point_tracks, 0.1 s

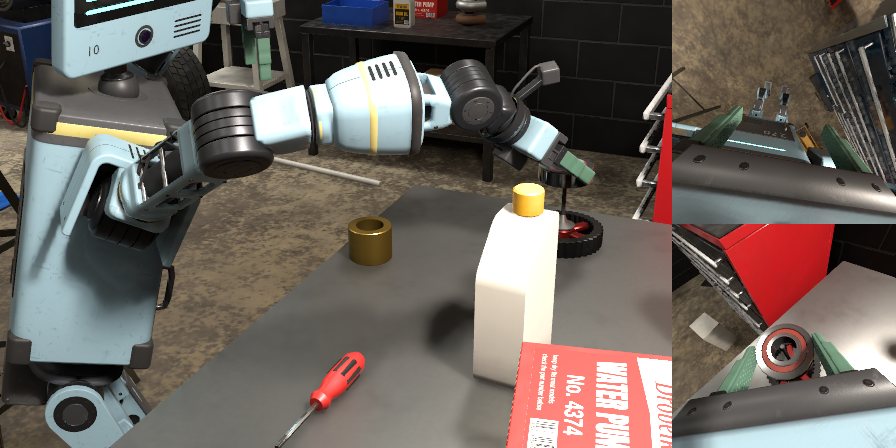R 323 -83 1286, 73 40 56, 44 36 -82, 76. L -138 -280 1600, 4 91 41, 29 38 -88, 110. Camera 590, -4 -91 -41
0: (511.1, 125.3, 1.218)
1: (542.2, 154.2, 1.325)
2: (586.2, 174.7, 1.246)
10: (251.1, -5.3, 1.551)
11: (264.6, 72.7, 1.543)
12: (248.8, 55.6, 1.657)

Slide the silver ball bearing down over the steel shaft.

0: (509.4, 150.7, 1.233)
1: (542.3, 178.1, 1.336)
2: (581.3, 197.6, 1.266)
10: (250.8, -5.4, 1.551)
11: (264.3, 72.7, 1.543)
12: (248.6, 55.5, 1.657)
